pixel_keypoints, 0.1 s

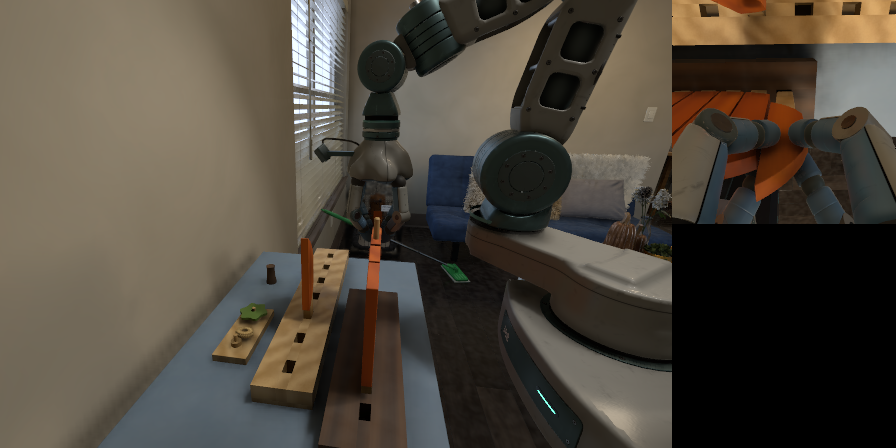R 72 12 578, 0 94 34, 81 -20 55, 17, tips 0 -18 156, 19 0 156, 0 18 156, -19 0 156. Base. Camera 405, 1 -94 -34

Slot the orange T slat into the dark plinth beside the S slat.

R542412501534513508544510494t500522487i469499479m498466475r534499476 B500500500
